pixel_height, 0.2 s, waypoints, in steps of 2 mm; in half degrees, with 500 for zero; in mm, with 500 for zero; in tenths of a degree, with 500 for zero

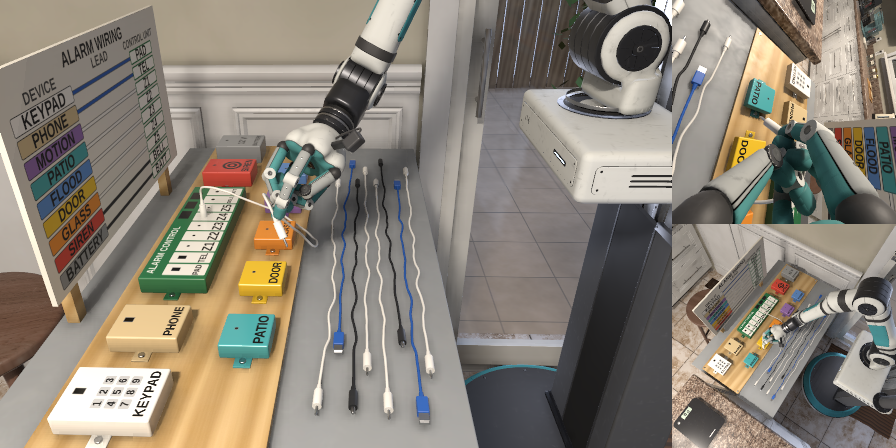R -89 373 697, -49 57 -66, -84 -9 54, 14, tips 0 31 88, 4 -4 142, -1 -7 126, -6 3 142, 17 5 105. Base. Camera 1377, -1 49 87, 100 1 0

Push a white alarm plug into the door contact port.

R268210500517484529505t500496512i489507491m492495487r511491491l504502489 B500500500
